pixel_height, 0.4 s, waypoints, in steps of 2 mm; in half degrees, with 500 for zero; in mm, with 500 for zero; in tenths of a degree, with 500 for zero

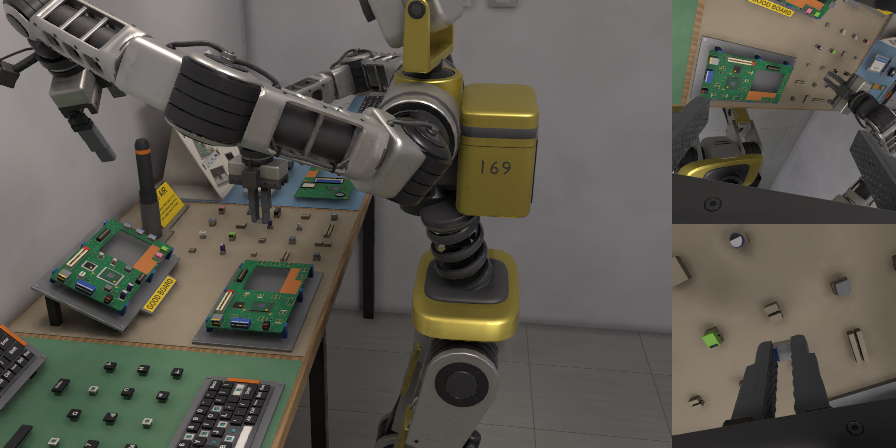R -165 654 1492, 0 100 0, 94 0 -33, 13. L -324 326 1091, 19 83 52, -2 -53 85, 110. Base. Camera 1569, -1 41 91, 100 2 0

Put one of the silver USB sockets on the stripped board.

R260224461500574499487 L110120621 B500500500
